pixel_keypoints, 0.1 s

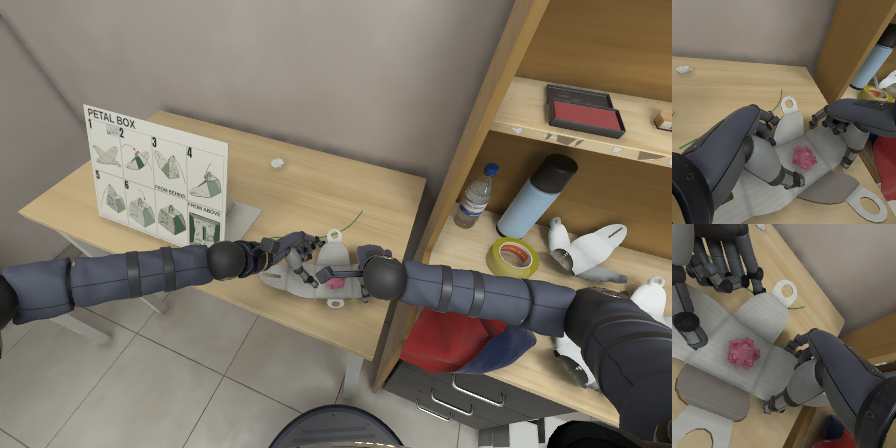R 66 127 709, 0 62 79, 0 -79 62, 61, tips 14 -7 124, 16 94 126, 7 44 65, -10 42 58, -22 41 52. L -39 92 687, 68 56 47, -21 77 -61, 59, tips 15 3 124, 15 -98 126, 6 -44 74, -10 -40 66, -21 -39 60. Base. Head -3 52. Camera 653, 0 -62 -79

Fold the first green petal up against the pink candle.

R531537500527596507525560494t502508502i499494501m500500500r500500500l501500500 L440528484474595481486546482t500503500i500498500m500500499r500500500l500500500 B500500500 E499500
